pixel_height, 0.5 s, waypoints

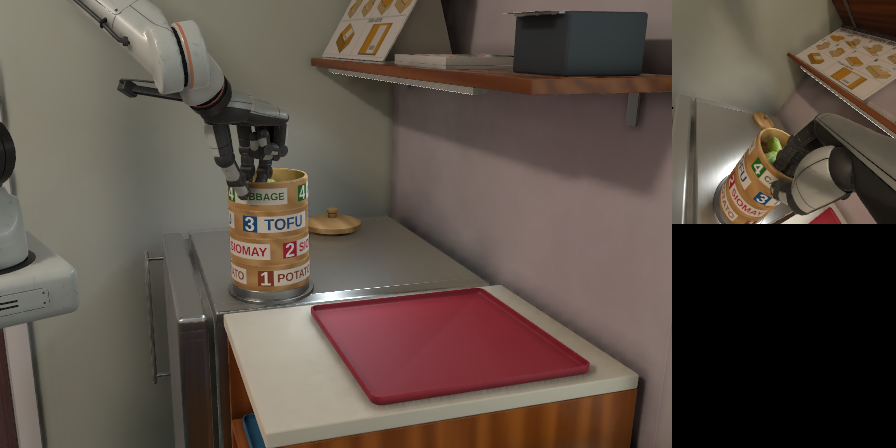R -146 228 1114, 10 96 27, 42 -28 86, 11, tips 21 51 177, 34 82 178, 9 84 178, -15 61 80, -31 59 73. Base. Camera 440, 0 26 97, 100 0 0

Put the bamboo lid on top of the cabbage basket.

R246177222500500500512t500493500i500506500m500504500r501495511l502497509 B500500500
